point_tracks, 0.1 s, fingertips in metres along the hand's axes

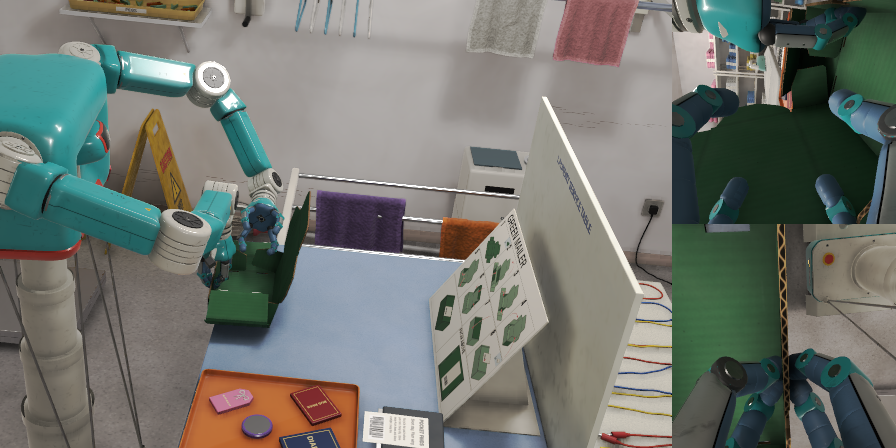R -273 130 1845, -13 87 48, -68 -43 59, 1, tips 0 -6 122, 8 0 122, 0 8 123, -7 0 122. L -176 35 1899, 0 62 -79, -83 44 34, 78, tips 0 46 123, 46 0 123, 0 -46 124, -41 0 123. Base. Camera 1087, 9 -87 -49
0: (216.2, 235.1, 1.788)
1: (215.6, 283.5, 1.839)
2: (210.1, 279.0, 1.852)
3 thumb: (0.000, -0.006, 0.122)
4 index: (0.008, 0.000, 0.122)
5 middle: (0.000, 0.008, 0.123)
6 ring: (-0.007, 0.000, 0.122)
10: (261.9, 206.8, 1.994)
11: (241.4, 247.3, 1.916)
12: (275.5, 228.9, 1.883)
13 thumb: (0.000, 0.046, 0.123)
14 index: (0.046, 0.000, 0.123)
15 middle: (0.000, -0.046, 0.124)
16 ring: (-0.041, 0.000, 0.123)
base: (0.000, 0.000, 0.000)

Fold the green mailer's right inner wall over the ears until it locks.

0: (216.6, 236.5, 1.789)
1: (215.7, 284.8, 1.840)
2: (210.4, 280.6, 1.852)
3 thumb: (0.000, 0.017, 0.104)
4 index: (-0.025, 0.000, 0.093)
5 middle: (0.000, -0.026, 0.093)
6 ring: (0.026, 0.000, 0.093)
10: (258.4, 208.8, 1.998)
11: (235.8, 248.8, 1.921)
12: (270.0, 231.5, 1.886)
16 ring: (-0.050, 0.000, 0.123)
